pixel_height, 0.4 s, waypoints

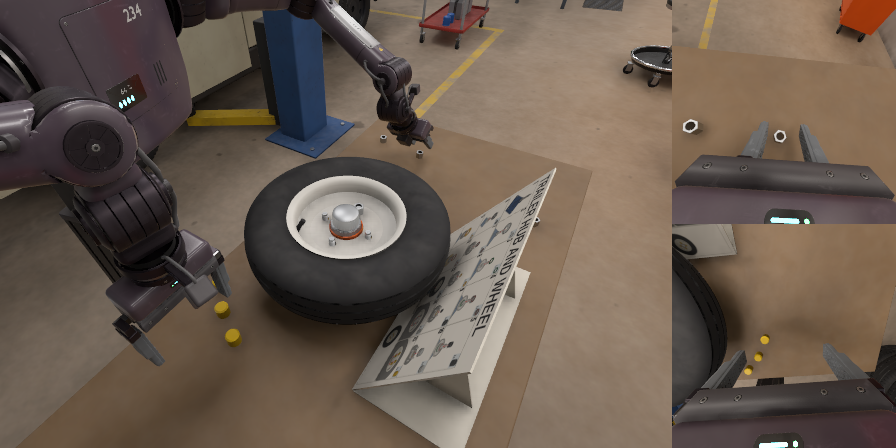R -212 443 265, -1 100 1, -55 0 -84, 110. L 226 612 936, 49 76 43, 75 -12 -65, 44. Base. Camera 664, -3 71 71, 100 4 0

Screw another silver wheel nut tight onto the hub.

R190319221 L421140056455476534497 B500500500
